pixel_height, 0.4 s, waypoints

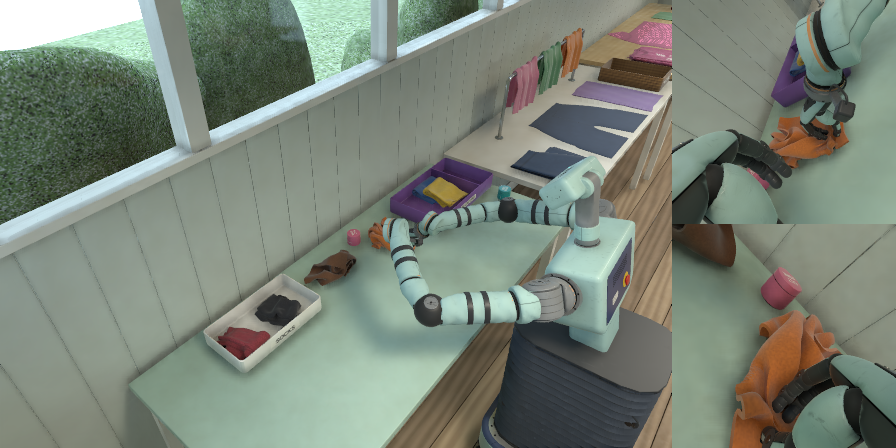R 217 1254 1516, -4 100 4, -69 -5 72, 14, tips 13 30 102, 18 55 104, 3 57 104. L 153 1106 1339, 0 100 9, 0 9 -100, 48, tips 12 -9 104, 18 -70 105, 3 -69 105. Base. Camera 1267, -3 59 80, 100 5 0

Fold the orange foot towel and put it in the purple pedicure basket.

R405248011500500500486t501507498i500493499m500495500 L394248162500500500501t500500500i500500500m500500500 B500500500
